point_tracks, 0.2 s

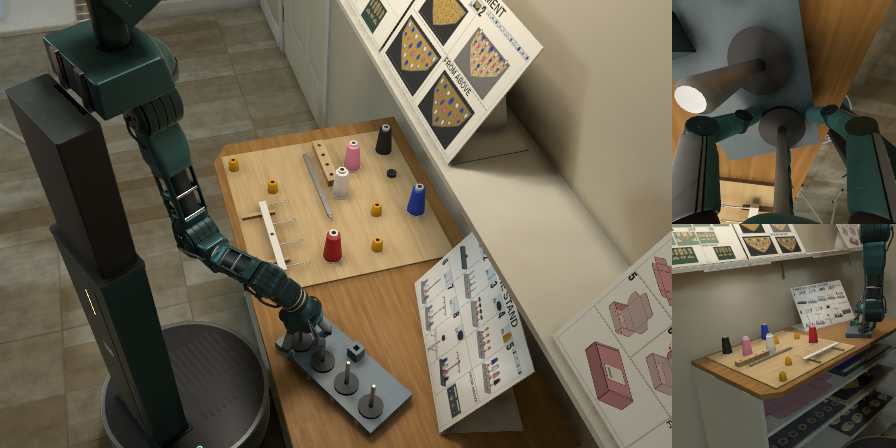R -86 277 1635, -6 66 75, -100 -4 -4, 61, tips 0 -38 152, 33 19 152, -35 20 152. Base. Camera 1440, 4 -67 -74
0: (300.0, 310.4, 1.545)
1: (316.1, 339.6, 1.636)
2: (282.2, 338.3, 1.633)
3: (0.000, -0.038, 0.152)
4: (0.033, 0.019, 0.152)
5: (-0.035, 0.020, 0.152)
base: (0.000, 0.000, 0.000)

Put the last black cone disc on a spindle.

0: (300.2, 308.2, 1.538)
1: (316.9, 337.6, 1.630)
2: (281.4, 336.2, 1.626)
3: (0.000, -0.041, 0.152)
4: (0.033, 0.019, 0.151)
5: (-0.036, 0.020, 0.153)
